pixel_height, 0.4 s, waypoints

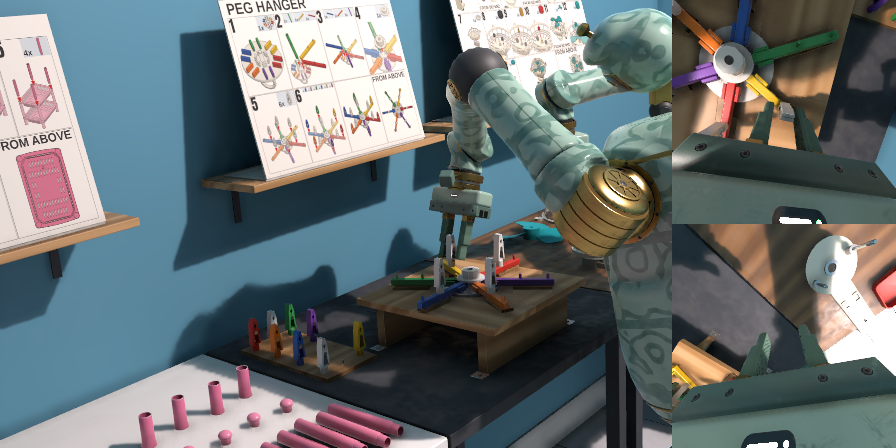R 433 419 1778, 0 100 1, 97 0 24, 40. L 182 474 1594, -24 94 -25, -72 0 70, 28. Base. Camera 610, -2 24 97, 100 9 0

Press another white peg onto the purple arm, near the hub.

R559192191 L450244151500500500500 B500500500
